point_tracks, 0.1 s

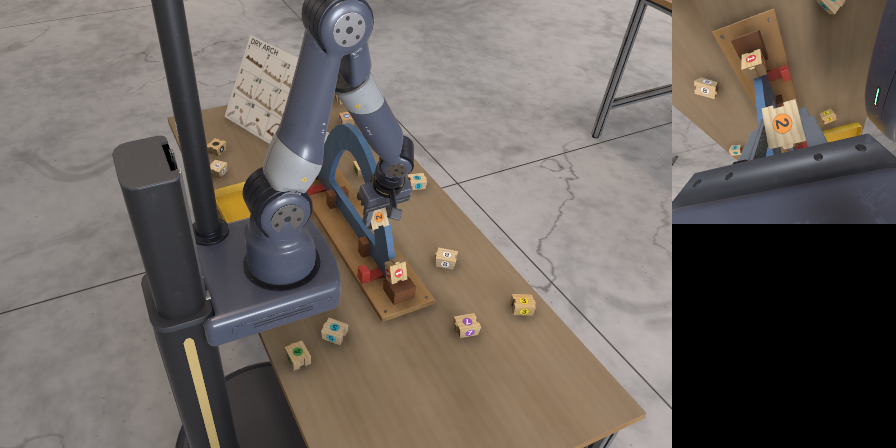R 96 -16 1408, -12 55 83, -91 27 -32, 43. Base. Camera 1170, 1 -74 -67
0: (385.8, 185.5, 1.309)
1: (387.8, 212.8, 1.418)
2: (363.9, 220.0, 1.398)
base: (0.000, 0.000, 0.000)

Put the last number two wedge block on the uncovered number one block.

0: (405.2, 208.6, 1.316)
1: (402.3, 230.9, 1.428)
2: (382.2, 237.1, 1.412)
